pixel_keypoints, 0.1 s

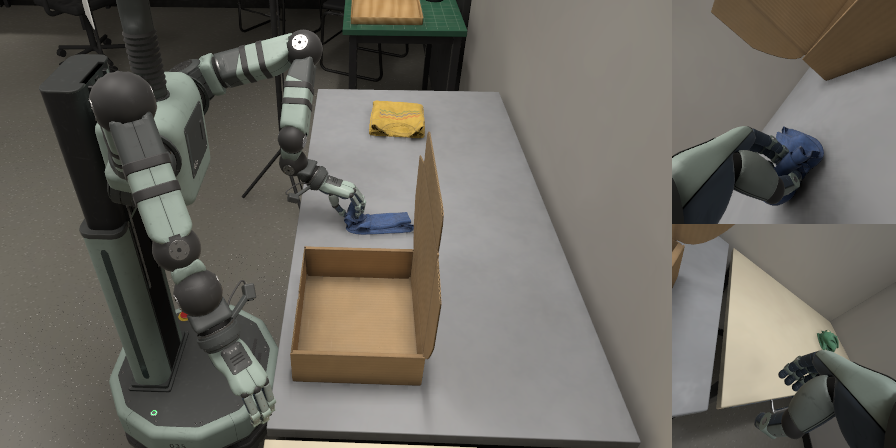R -130 278 904, 0 78 63, 66 47 -58, 50, tips 13 8 104, 17 70 105, 3 71 105, -11 71 102. L 40 -23 1463, 35 78 52, -91 15 39, 12, tips 14 -30 102, 18 -54 104, 3 -56 104, -11 -53 102. Base. Camera 1702, 0 -78 -63

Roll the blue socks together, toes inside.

R410688500t500501500i500499500m500499500r500500500 L500427497511486497519484500t500501501i500501500m500501500r500502500
